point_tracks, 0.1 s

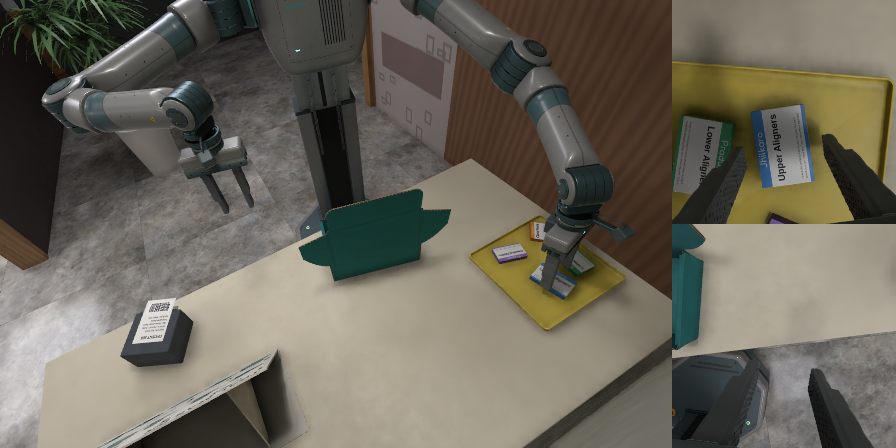R -237 -48 817, 14 65 74, -97 24 -3, 50. L 523 115 805, 22 72 66, -75 56 -35, 77. Base. Camera 790, -14 -66 -74
0: (217.0, 164.3, 0.728)
1: (250.9, 199.7, 0.818)
2: (222.6, 206.7, 0.816)
10: (566.9, 236.4, 0.725)
11: (544.4, 284.0, 0.788)
12: (565.7, 259.3, 0.822)
base: (0.000, 0.000, 0.000)

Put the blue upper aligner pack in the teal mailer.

0: (216.9, 164.6, 0.728)
1: (250.9, 199.9, 0.818)
2: (222.5, 206.9, 0.816)
10: (563.1, 244.3, 0.744)
11: (541.9, 289.7, 0.807)
12: (562.2, 266.1, 0.840)
